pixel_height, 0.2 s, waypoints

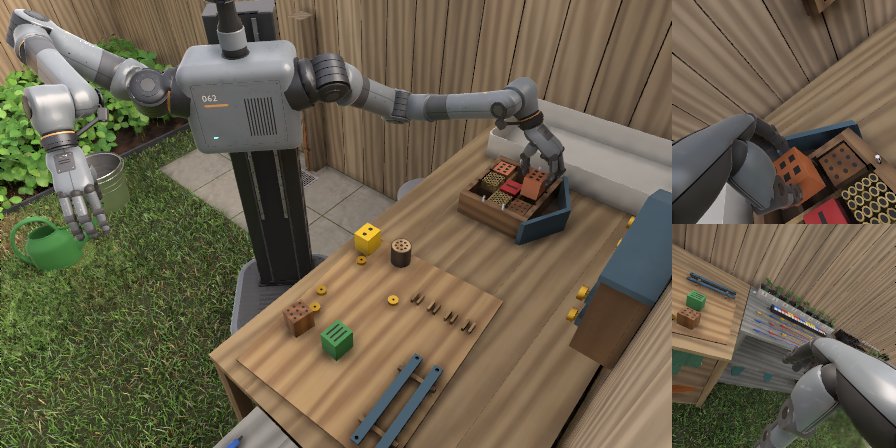R -517 623 727, 1 100 0, 37 0 -93, 96, tips 17 -13 122, 29 106 123, 6 107 125, -18 107 121. L 495 806 1020, -1 100 -1, -74 0 67, 40, tips 18 -18 124, 26 -75 125, 6 -75 124, -14 -43 56. Base. Camera 946, -4 68 73, 100 5 0

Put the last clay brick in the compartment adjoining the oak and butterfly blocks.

R097211324t500500500 L536175137501502500485t505461487i499519496m500519494r500500500 B500500500
